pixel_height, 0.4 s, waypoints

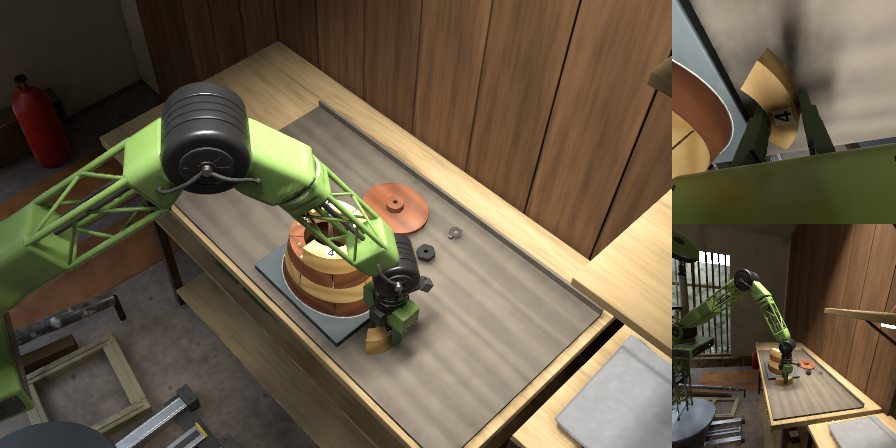R 82 1343 820, 0 100 0, 68 0 -73, 35. Base. Camera 1372, -2 77 64, 100 2 0

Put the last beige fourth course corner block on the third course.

R388332034500500500485 B500500500
